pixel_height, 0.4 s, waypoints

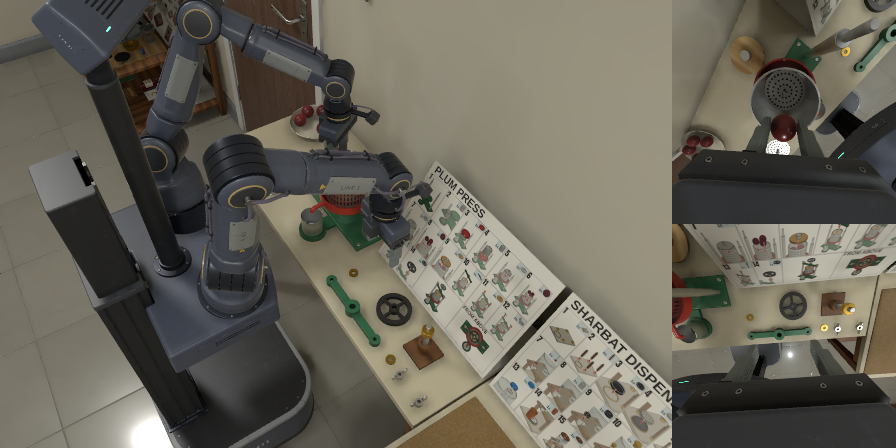R 92 994 742, 0 100 0, 52 0 -85, 74. L -2 1007 1048, 0 100 0, -48 0 -88, 37. Base. Camera 1236, -1 78 63, 100 1 0

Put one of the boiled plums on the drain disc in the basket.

R382247242 L338167178500500500499 B500500500
